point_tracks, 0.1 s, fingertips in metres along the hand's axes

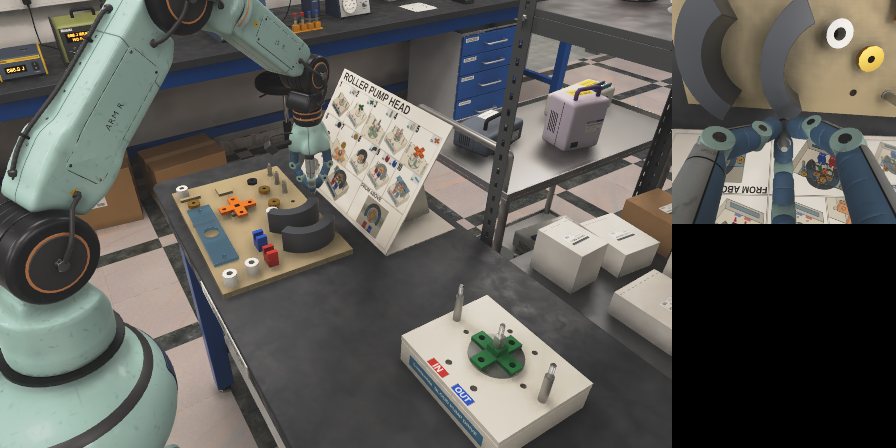R -53 -90 1136, 3 81 58, -4 -58 81, 6, tips 0 -11 146, 9 6 146, -10 5 146. Base. Camera 691, -3 -82 -58
0: (307.8, 133.0, 1.066)
1: (311.0, 185.4, 1.125)
2: (311.0, 179.5, 1.146)
3 thumb: (0.000, -0.011, 0.146)
4 index: (0.009, 0.006, 0.146)
5 middle: (-0.010, 0.005, 0.146)
base: (0.000, 0.000, 0.000)

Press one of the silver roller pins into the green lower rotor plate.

0: (321.9, 138.6, 1.024)
1: (324.4, 193.2, 1.082)
2: (323.8, 186.6, 1.104)
3 thumb: (0.000, 0.006, 0.136)
4 index: (-0.013, -0.007, 0.130)
5 middle: (0.012, -0.007, 0.130)
